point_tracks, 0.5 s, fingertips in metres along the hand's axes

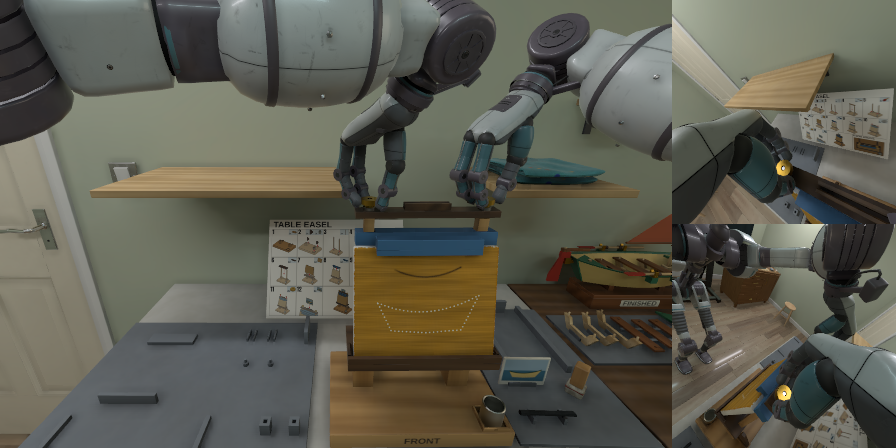R 261 -51 531, 1 94 35, -95 12 -30, 25, tips 22 36 153, 34 81 154, 9 81 154. L 60 -47 531, 1 93 36, 75 23 -62, 23, tips 21 -36 153, 34 -79 155, 9 -79 155. Base. Head 0 20. Camera 1388, 0 -94 -34
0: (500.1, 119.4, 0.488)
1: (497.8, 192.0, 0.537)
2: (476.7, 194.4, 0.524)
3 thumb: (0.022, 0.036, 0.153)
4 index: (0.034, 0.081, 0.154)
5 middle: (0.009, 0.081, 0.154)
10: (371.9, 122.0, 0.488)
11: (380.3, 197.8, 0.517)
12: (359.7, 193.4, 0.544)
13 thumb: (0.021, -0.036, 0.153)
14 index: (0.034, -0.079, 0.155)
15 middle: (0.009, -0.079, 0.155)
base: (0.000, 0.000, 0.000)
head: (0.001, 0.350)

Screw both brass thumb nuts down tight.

0: (497.9, 119.2, 0.489)
1: (494.6, 193.3, 0.528)
2: (478.7, 192.8, 0.533)
3 thumb: (0.024, 0.055, 0.147)
4 index: (0.033, 0.071, 0.152)
5 middle: (0.008, 0.071, 0.150)
10: (372.5, 121.1, 0.487)
11: (372.3, 196.9, 0.519)
12: (366.4, 192.9, 0.542)
13 thumb: (0.023, -0.053, 0.148)
14 index: (0.033, -0.072, 0.152)
15 middle: (0.009, -0.073, 0.151)
head: (-0.002, 0.351)
